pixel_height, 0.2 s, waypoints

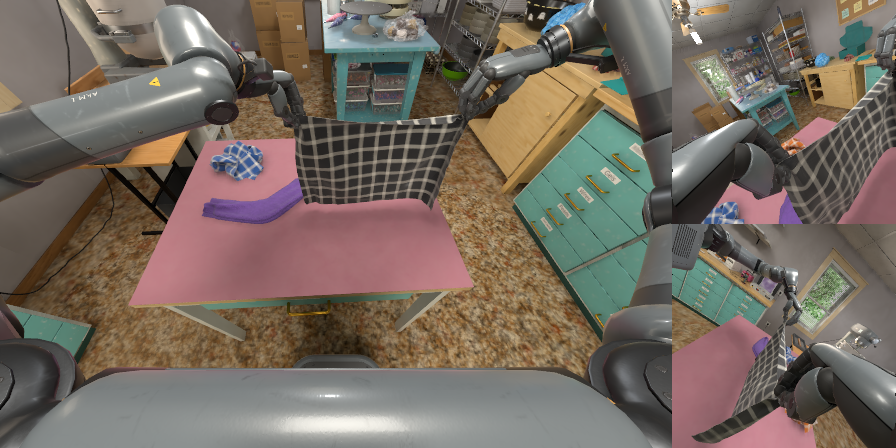R 304 261 489, -24 97 1, -96 -24 10, 0, tips 13 46 120, 24 52 123, 6 57 124, -13 51 121. L -87 271 470, 31 95 7, -27 16 -95, 0, tips 16 -46 120, 24 -55 125, 6 -56 125, -13 -50 121. Base. Head 0 54. Camera 700, 0 81 58, 100 0 0

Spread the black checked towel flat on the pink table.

R472113437500499500501t508523488i499486493m500491495r500500500 L295119434500502502500t505476487i498518492m500511495r500500500 B500500500
